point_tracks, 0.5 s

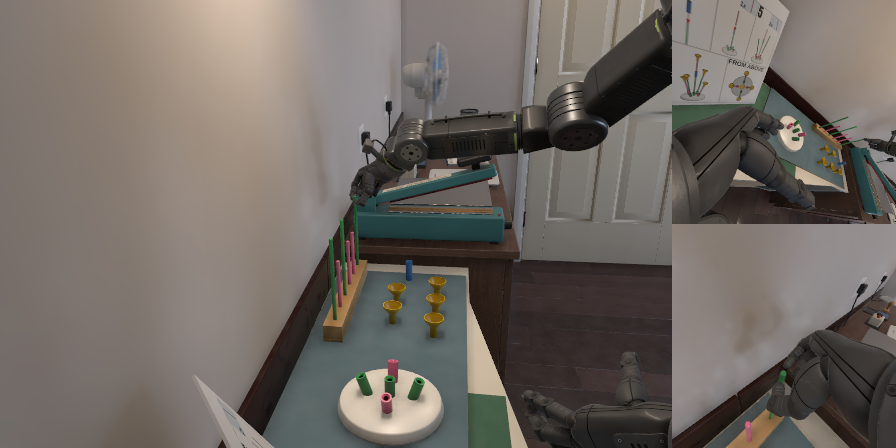R 39 -45 1198, -44 87 21, -23 -34 91, 12, tips 14 22 91, 14 57 92, 5 37 62, -8 33 55, -18 33 50. L 235 152 532, 8 -21 97, 87 -46 -17, 81, tips 13 10 103, 18 -89 104, 3 -90 105, -11 -90 102, -24 -88 86. Base. Camera 533, -5 -93 -36
0: (378.4, 152.6, 1.172)
1: (354.9, 204.7, 1.183)
2: (351.0, 200.2, 1.213)
3: (0.014, 0.022, 0.091)
4: (0.014, 0.057, 0.092)
5: (0.005, 0.037, 0.062)
6: (-0.008, 0.033, 0.055)
7: (-0.018, 0.033, 0.050)
10: (634.8, 459.8, 0.415)
11: (629.8, 359.3, 0.523)
12: (530.5, 402.2, 0.540)
13: (0.013, 0.010, 0.103)
14: (0.018, -0.089, 0.104)
15: (0.003, -0.090, 0.105)
16: (-0.011, -0.090, 0.102)
17: (-0.024, -0.088, 0.086)
base: (0.000, 0.000, 0.000)

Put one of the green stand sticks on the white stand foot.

0: (378.3, 152.6, 1.172)
1: (354.3, 204.1, 1.187)
2: (351.5, 200.8, 1.209)
3: (0.014, 0.027, 0.091)
4: (0.015, 0.049, 0.092)
5: (0.005, 0.036, 0.063)
10: (634.6, 459.7, 0.415)
11: (629.6, 359.2, 0.523)
12: (530.3, 402.2, 0.540)
